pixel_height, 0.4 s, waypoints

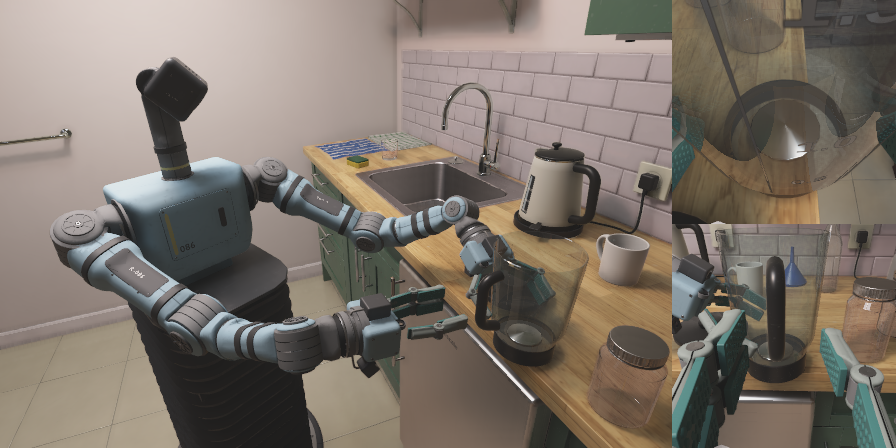R 139 395 489, 94 7 32, 32 0 -95, 50. L 303 477 584, 26 51 -82, -95 0 -30, 119. Camera 545, -3 43 90, 100 7 0

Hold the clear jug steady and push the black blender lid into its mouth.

R454305151500500499495 L515308067500500500490
